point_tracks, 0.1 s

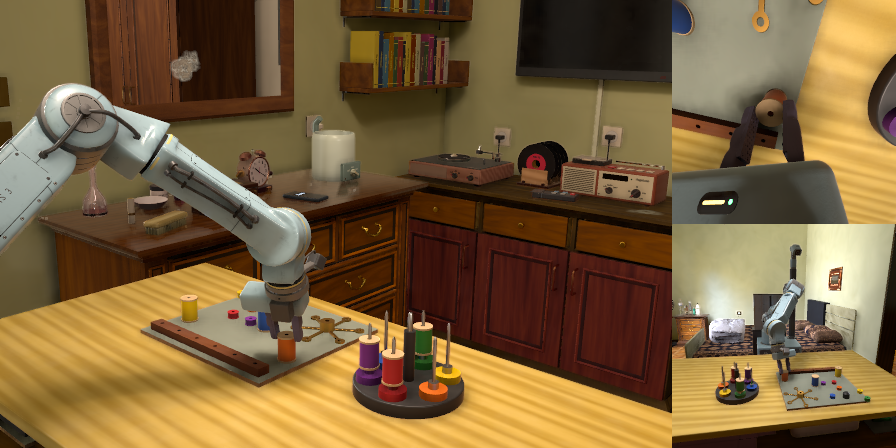R -68 180 1194, 9 84 54, 96 7 -28, 29. Base. Camera 527, 1 -97 -25
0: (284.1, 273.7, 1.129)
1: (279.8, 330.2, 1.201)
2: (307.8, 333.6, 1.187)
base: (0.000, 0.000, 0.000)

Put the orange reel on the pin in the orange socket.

0: (284.0, 271.6, 1.129)
1: (280.8, 328.3, 1.200)
2: (306.7, 331.5, 1.187)
